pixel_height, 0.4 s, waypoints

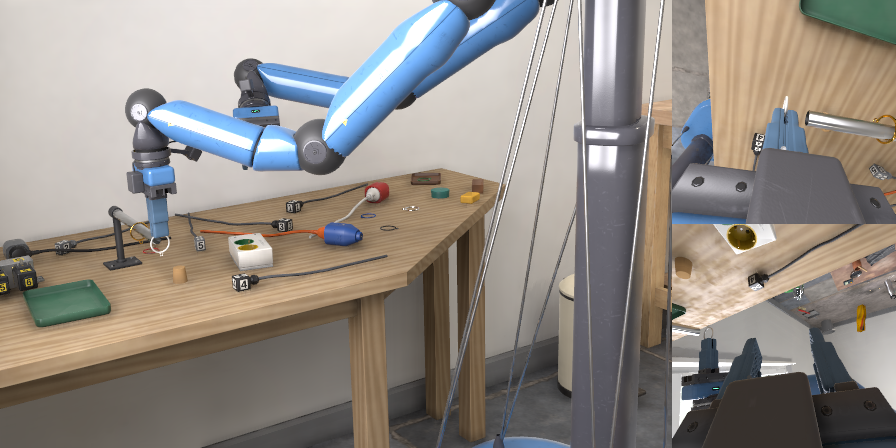R -173 353 1798, 10 71 -70, 99 0 14, 54. L -348 432 1583, 0 100 0, -51 0 86, 2. Base. Camera 573, -1 27 96, 100 5 0

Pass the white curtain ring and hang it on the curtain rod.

R260160220 L153225141500500500498 B500500500
